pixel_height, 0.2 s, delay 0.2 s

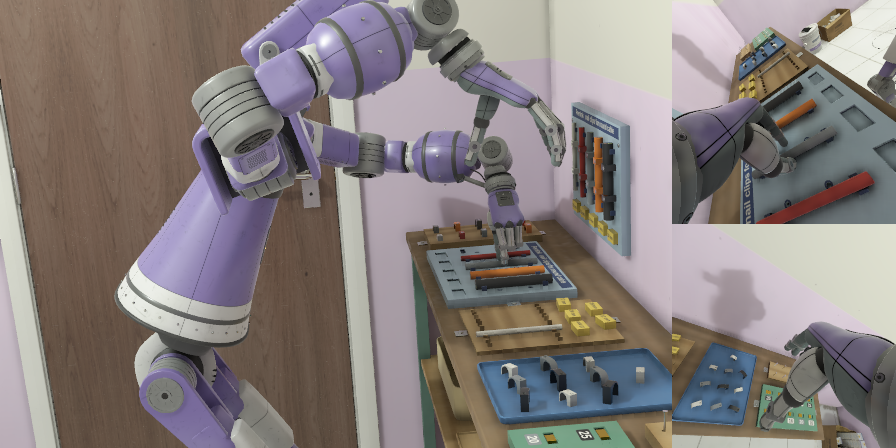R 224 267 1351, 0 100 0, 97 0 -26, 96, tips 15 -12 123, 21 106 124, 4 106 125, -13 107 122. L 299 604 1985, 0 100 0, -6 0 100, 11, tips 15 -29 125, 15 -65 126, 7 -43 72, -10 -40 65. Base. Camera 626, -2 25 97, 100 8 0

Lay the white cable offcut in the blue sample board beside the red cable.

R512155359t500500500 L500240057500500500501t500500500i500501500m500500503r500500501 B500500500
